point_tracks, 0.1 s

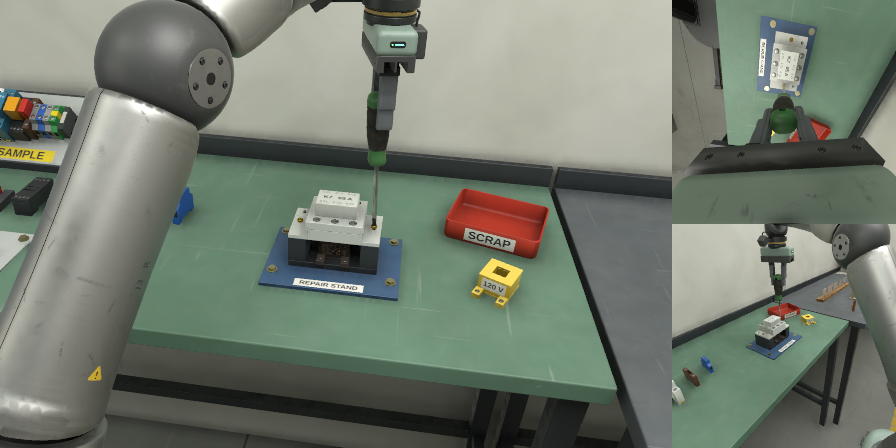R 60 -144 779, -4 84 53, -12 -53 84, 31. Camera 535, 4 -84 -54
0: (388.6, 19.4, 0.714)
1: (384.3, 121.0, 0.757)
2: (377.3, 106.2, 0.800)

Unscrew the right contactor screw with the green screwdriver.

0: (388.8, 21.8, 0.717)
1: (391.6, 120.7, 0.767)
2: (370.8, 110.2, 0.795)
